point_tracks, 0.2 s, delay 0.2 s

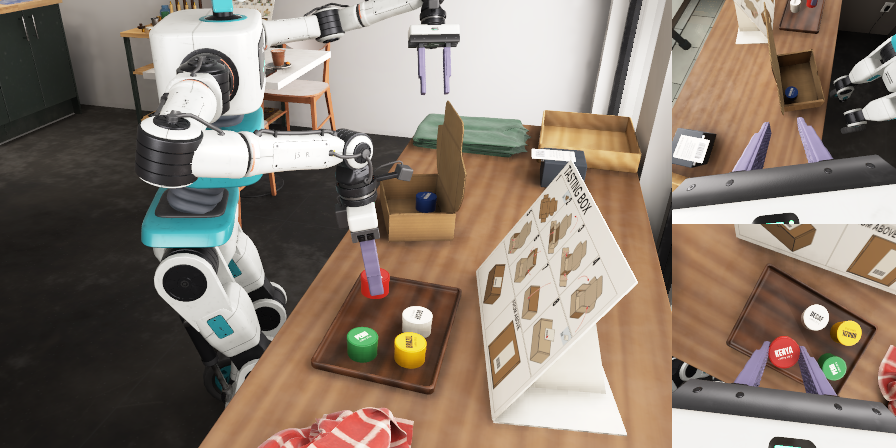R 71 101 1101, 19 87 46, 2 46 -89, 52. L 259 -353 1564, 2 100 -4, -100 2 -1, 50. Base. Camera 685, -1 -88 -47
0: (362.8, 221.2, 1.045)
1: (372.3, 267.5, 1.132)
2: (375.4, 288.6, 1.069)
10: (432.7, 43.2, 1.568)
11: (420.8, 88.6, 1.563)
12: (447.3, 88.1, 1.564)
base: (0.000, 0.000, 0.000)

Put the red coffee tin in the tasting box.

0: (363.0, 214.5, 1.039)
1: (372.5, 262.9, 1.122)
2: (375.2, 281.0, 1.067)
10: (432.7, 43.2, 1.568)
11: (420.8, 88.7, 1.563)
12: (447.3, 88.2, 1.564)
